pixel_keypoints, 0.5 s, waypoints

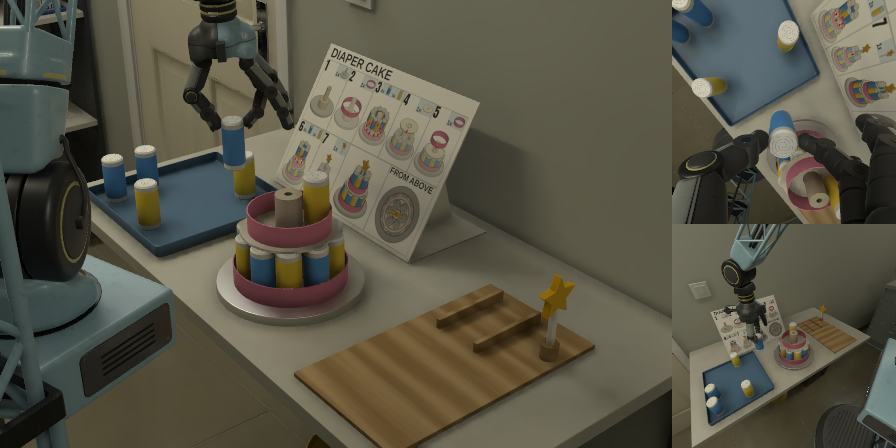R -179 -185 1630, 6 87 48, 100 -9 3, 34, tips 0 -30 175, 30 95 176, 0 27 178, -30 95 177. Base. Camera 839, 0 -88 -47

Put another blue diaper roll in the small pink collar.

R437218387432331390457328391t500506498i500500500m500489497r500500500 B500500500
